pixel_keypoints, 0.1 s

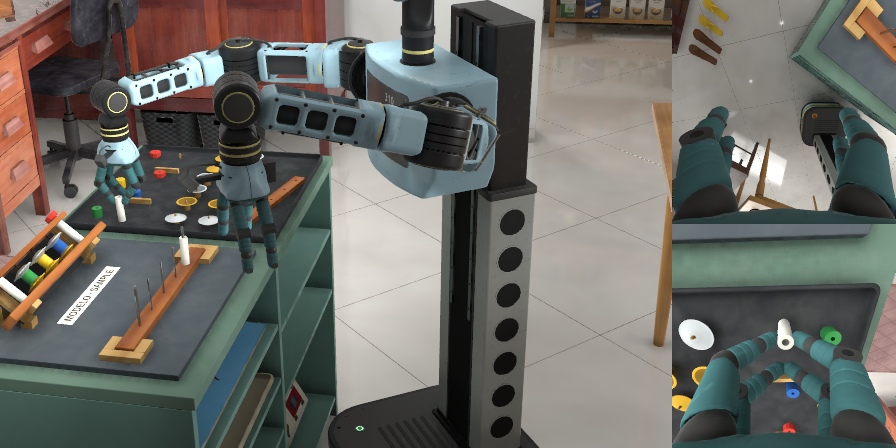R -462 -62 2216, 3 90 43, -97 -7 21, 11, tips 19 -12 130, 19 15 130, -19 6 128, -19 -6 128. L -131 28 1506, 3 90 43, -36 -39 85, 112, tips 19 66 131, 19 -66 131, -19 -66 131, -19 66 131. Base. Camera 947, -2 -90 -43

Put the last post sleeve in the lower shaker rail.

R280371498291450498283449497t500508497i500487495m500495498r500505498 L405414500399500500424555500 B500500500
